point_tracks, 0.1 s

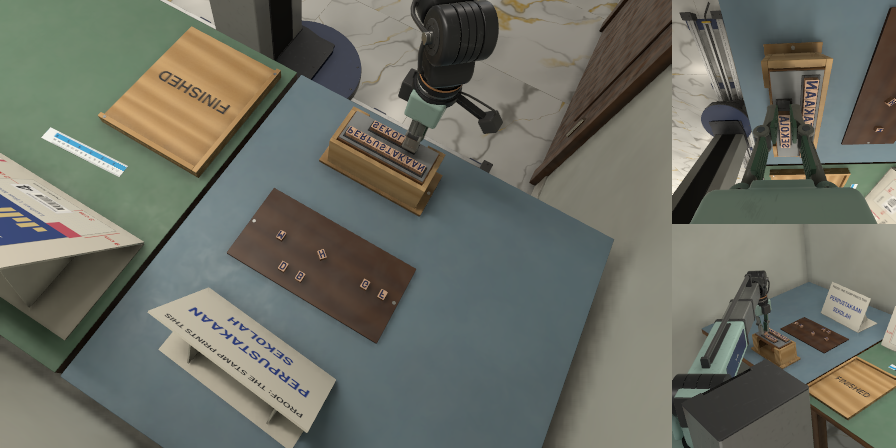R 134 -147 745, -7 37 92, -50 79 -36, 15. Camera 743, 7 -37 -92
0: (433.6, 90.5, 0.634)
1: (418.3, 129.3, 0.751)
2: (409.4, 144.0, 0.739)

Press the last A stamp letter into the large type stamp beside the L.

0: (430.7, 94.7, 0.644)
1: (414.2, 135.4, 0.759)
2: (409.2, 143.8, 0.752)
